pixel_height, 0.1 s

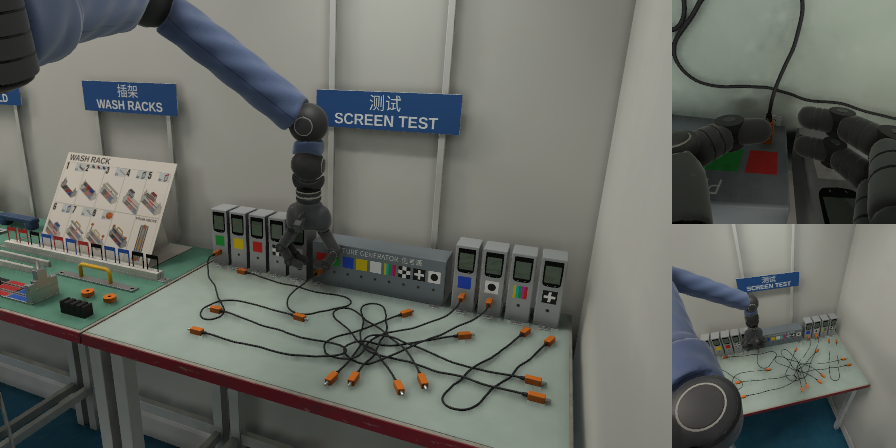R -58 486 1193, 1 100 10, -94 -3 33, 22, tips 0 -23 158, 15 22 160, -15 22 160. Base. Camera 543, 0 30 95, 100 -2 0

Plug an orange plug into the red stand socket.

R293258072505496505499t500500500i500501500m500501500 B500500500
